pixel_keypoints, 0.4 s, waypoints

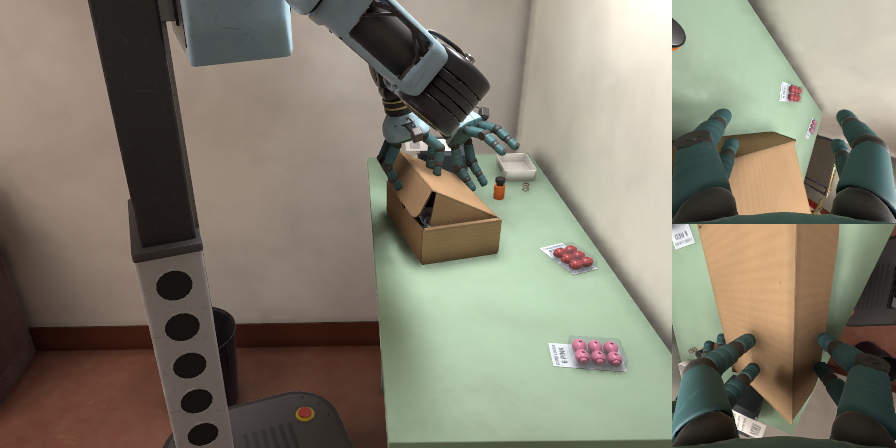R 155 -100 1184, 26 82 50, -94 33 -5, 63, tips 19 -37 130, 19 42 131, -19 43 131, -19 -36 130. L 308 -116 1204, 53 79 -30, 27 -50 -82, 110, tips 18 63 131, 19 -63 131, -19 -61 132, -19 63 131. Base. Camera 600, -4 -88 -48

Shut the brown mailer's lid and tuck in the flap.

R562354507595424505560445508t500501501i500494500m500494500r500502500 L617346500669382498637440502t500500500i500500500m500496498r500500500 B500500500
